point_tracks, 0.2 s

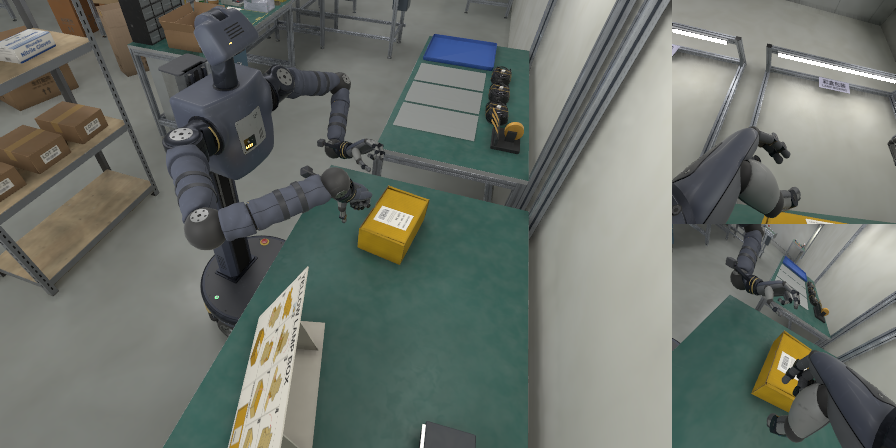R 41 -35 1111, -1 68 73, 56 -60 57, 30, tips 15 16 125, 15 78 126, 6 44 74, -10 40 66, -22 39 59. L 128 -210 1299, 43 75 -50, -60 65 46, 42, tips 15 -19 124, 23 -75 125, 7 -75 125, -10 -41 66, -21 -39 60. Base. Camera 1797, 2 -69 -72
0: (350.7, 179.7, 1.023)
1: (344.3, 216.2, 1.097)
2: (353.4, 206.2, 1.125)
3: (0.015, 0.016, 0.125)
4: (0.015, 0.078, 0.126)
5: (0.006, 0.044, 0.074)
6: (-0.010, 0.040, 0.066)
7: (-0.022, 0.039, 0.059)
10: (356.6, 138.9, 1.359)
11: (366.8, 167.9, 1.313)
12: (378.5, 154.8, 1.285)
13: (0.015, -0.019, 0.124)
14: (0.023, -0.075, 0.125)
15: (0.007, -0.075, 0.125)
16: (-0.010, -0.041, 0.066)
17: (-0.021, -0.039, 0.060)
base: (0.000, 0.000, 0.000)

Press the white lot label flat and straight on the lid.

done
